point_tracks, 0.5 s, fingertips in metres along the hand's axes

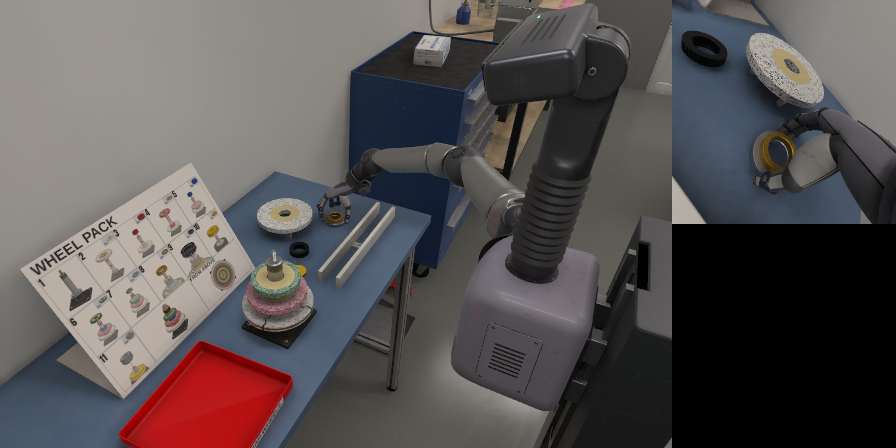R -4 -17 1371, -5 90 44, -97 -15 21, 52, tips 13 6 105, 20 70 105, 6 71 105, -9 36 47. Base. Camera 806, 0 -81 -59
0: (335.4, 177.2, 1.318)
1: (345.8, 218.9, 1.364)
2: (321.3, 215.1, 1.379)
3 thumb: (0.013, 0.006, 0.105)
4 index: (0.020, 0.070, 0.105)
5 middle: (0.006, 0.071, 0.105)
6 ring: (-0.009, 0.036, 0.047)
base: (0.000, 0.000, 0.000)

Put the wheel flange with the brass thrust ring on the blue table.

0: (335.5, 177.8, 1.320)
1: (347.8, 219.7, 1.364)
2: (319.9, 215.5, 1.381)
3 thumb: (0.013, 0.000, 0.104)
4 index: (0.020, 0.077, 0.105)
5 middle: (0.006, 0.077, 0.105)
6 ring: (-0.009, 0.036, 0.048)
